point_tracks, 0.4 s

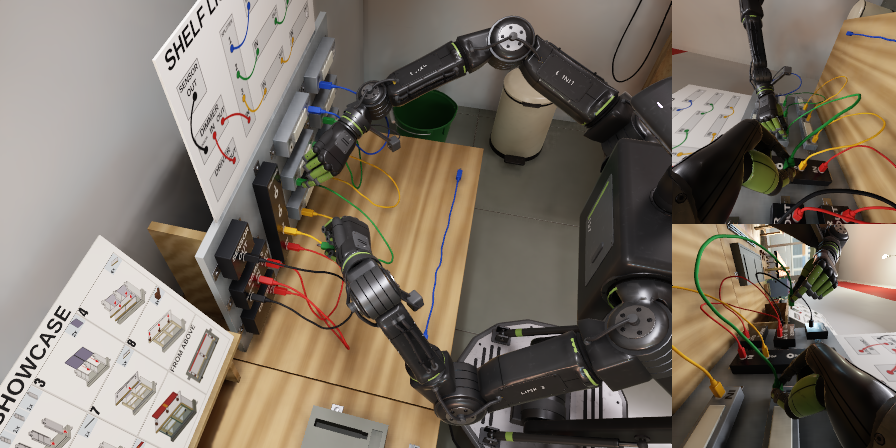R -63 -94 1149, -73 48 49, -11 62 -77, 0, tips 19 36 123, 16 57 126, 6 45 62, -10 43 56, -22 42 50. L -7 41 1012, -54 14 83, -25 92 -31, 2, tips 15 -34 124, 16 -57 125, 7 -45 62, -10 -43 55, -22 -42 50. Base. Camera 1066, -5 -60 -80
0: (347.2, 148.8, 1.091)
1: (306.6, 176.6, 1.157)
2: (305.2, 181.8, 1.142)
3: (0.019, 0.036, 0.123)
4: (0.016, 0.057, 0.126)
5: (0.006, 0.045, 0.062)
6: (-0.010, 0.043, 0.056)
7: (-0.022, 0.042, 0.050)
10: (368.4, 237.1, 0.913)
11: (329.7, 249.9, 1.009)
12: (332.5, 239.3, 1.016)
13: (0.015, -0.034, 0.124)
14: (0.016, -0.057, 0.125)
15: (0.007, -0.045, 0.062)
16: (-0.010, -0.043, 0.055)
17: (-0.022, -0.042, 0.050)
base: (0.000, 0.000, 0.000)

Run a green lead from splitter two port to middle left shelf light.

0: (344.5, 147.8, 1.094)
1: (303.9, 174.8, 1.161)
2: (302.4, 180.0, 1.145)
3: (0.018, 0.064, 0.110)
4: (0.022, 0.026, 0.110)
6: (-0.010, 0.042, 0.056)
10: (367.9, 237.0, 0.913)
11: (329.5, 249.4, 1.010)
12: (332.1, 239.6, 1.016)
13: (0.016, -0.047, 0.120)
14: (0.018, -0.043, 0.120)
17: (-0.022, -0.042, 0.051)
